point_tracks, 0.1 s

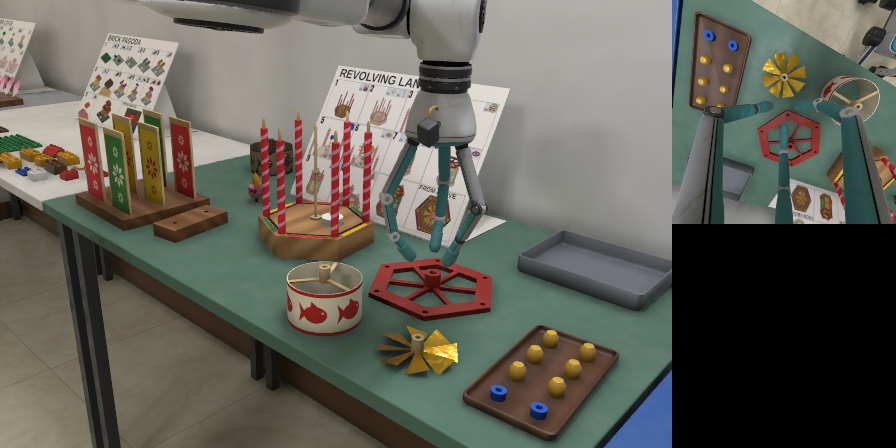R 120 34 809, -2 93 36, -66 -28 70, 39, tips 0 -26 199, 22 13 199, -22 13 199. Base. Camera 448, 1 -93 -36
0: (437.4, 158.2, 0.765)
1: (448.2, 257.6, 0.788)
2: (413.0, 243.1, 0.829)
3: (0.000, -0.026, 0.199)
4: (0.022, 0.013, 0.199)
5: (-0.022, 0.013, 0.199)
base: (0.000, 0.000, 0.000)

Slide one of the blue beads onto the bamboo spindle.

0: (469.4, 199.2, 0.720)
1: (480.4, 303.5, 0.742)
2: (441.4, 286.0, 0.783)
